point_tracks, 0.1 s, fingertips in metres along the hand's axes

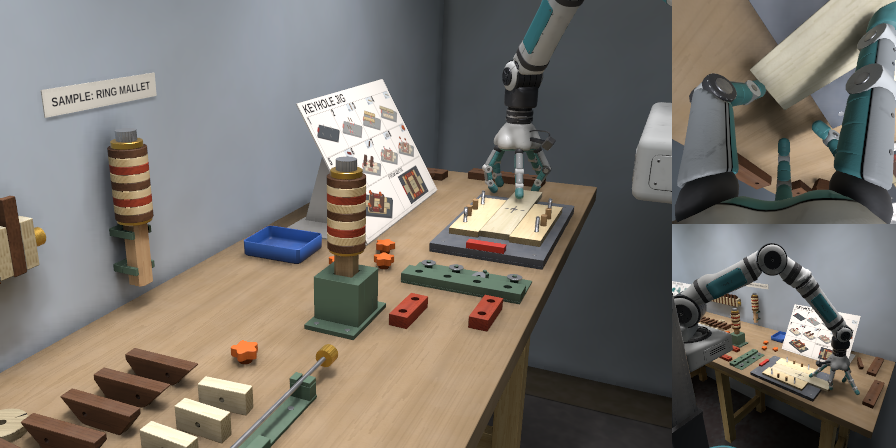R 414 -89 1607, 1 95 31, -90 -14 42, 78, tips 0 -47 146, 109 -35 132, 28 38 147, -28 38 147, -111 -36 131. Base. Camera 1309, -1 -95 -32
0: (517.0, 133.7, 1.569)
1: (534.5, 187.1, 1.586)
2: (492.1, 182.4, 1.628)
3 thumb: (0.000, -0.047, 0.146)
4 index: (0.109, -0.035, 0.132)
5 middle: (0.028, 0.038, 0.147)
6 ring: (-0.028, 0.038, 0.147)
7 little: (-0.111, -0.036, 0.131)
base: (0.000, 0.000, 0.000)

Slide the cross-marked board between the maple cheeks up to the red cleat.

0: (513.8, 136.0, 1.545)
1: (531.5, 190.3, 1.561)
2: (488.6, 185.5, 1.603)
3 thumb: (0.000, -0.047, 0.147)
4 index: (0.113, -0.037, 0.129)
7 little: (-0.113, -0.037, 0.129)
